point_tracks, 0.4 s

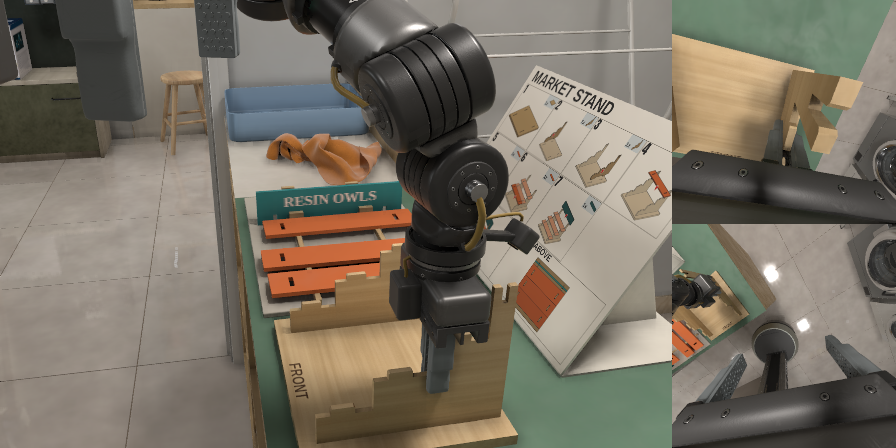R -70 -74 283, 0 91 42, -15 42 -90, 110. L 96 146 626, 0 90 43, 20 42 -89, 6. Camera 473, 0 -91 -42
0: (138.3, -286.5, 0.232)
1: (219.9, 30.6, 0.341)
2: (104.6, 87.8, 0.225)
10: (442.3, 265.0, 0.575)
11: (438.5, 382.2, 0.614)
12: (429.7, 365.7, 0.637)

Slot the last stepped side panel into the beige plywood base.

0: (140.1, -285.5, 0.233)
1: (221.2, 31.0, 0.342)
2: (105.9, 88.4, 0.225)
10: (442.5, 266.1, 0.575)
11: (441.2, 388.4, 0.608)
12: (427.3, 362.1, 0.644)
